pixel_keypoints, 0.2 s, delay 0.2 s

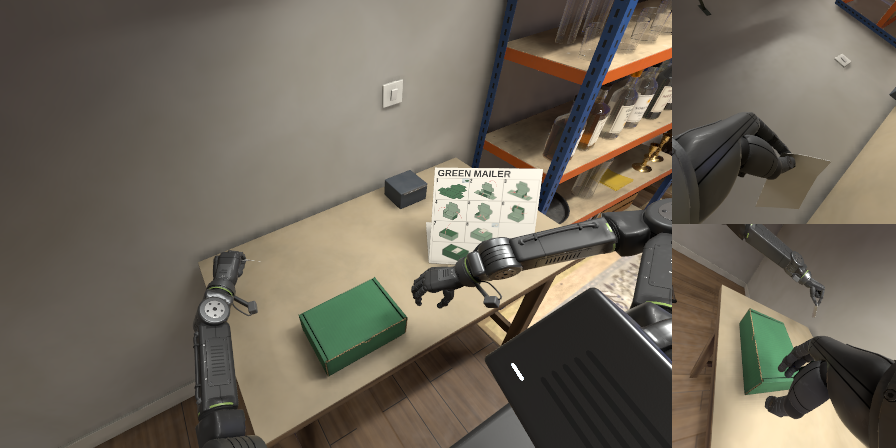R 222 186 846, -6 71 70, -98 -18 9, 35, tips 13 15 104, 17 63 105, 4 63 105, -11 64 102, -23 66 92. L -243 94 933, 8 -5 100, 3 100 5, 0, tips 13 -35 104, 14 -44 105, 5 -38 53, -9 -36 47, -18 -35 43. Base. Camera 1672, -8 -73 -68

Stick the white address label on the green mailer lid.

R606568502604619501581612501t500500500i500500500m500499500r500500500l500500500 L389564501407558501406547501t502491497i502511495m500500501r500501500l500500500 B500500500
